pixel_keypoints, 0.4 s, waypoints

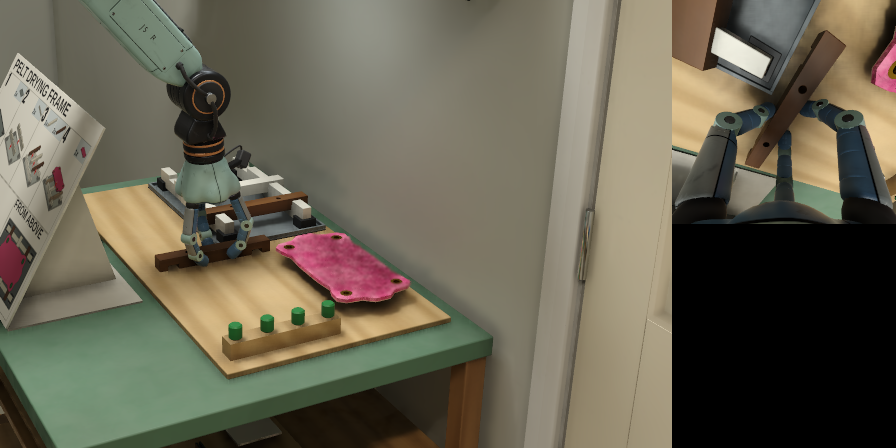R -185 38 1693, 4 91 42, 48 35 -81, 34, tips 0 -20 149, 23 15 147, -23 15 147. Base. Camera 732, 3 -92 -39

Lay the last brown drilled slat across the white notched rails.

R370389493372493489382506497t500504499i498495499m501494498 B500500500
